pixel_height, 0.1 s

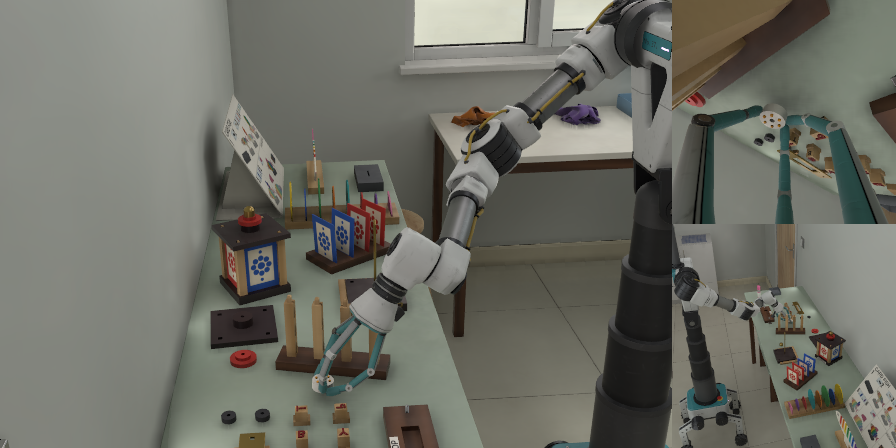R -41 835 1172, -54 82 -18, 30 -1 -95, 26, tips 0 -43 201, 8 4 200, -5 4 200. Base. Camera 872, -1 40 92, 100 3 0

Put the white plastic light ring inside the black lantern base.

R325354099500500500496t500504500i499499500m500499500 B500500500
